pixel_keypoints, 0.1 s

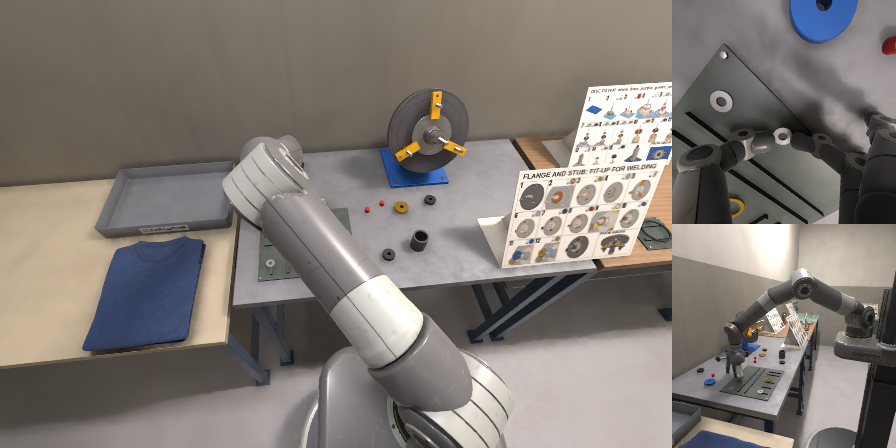R -137 -21 1036, 1 59 81, 64 -62 45, 17, tips 0 -23 158, 30 109 169, 0 18 160, -30 110 168. Base. Head 0 54. Camera 1694, 0 -59 -81

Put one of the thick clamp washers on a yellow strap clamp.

R455447483456487488461481481t500504498i500492505m500492497r500493504 B500500500
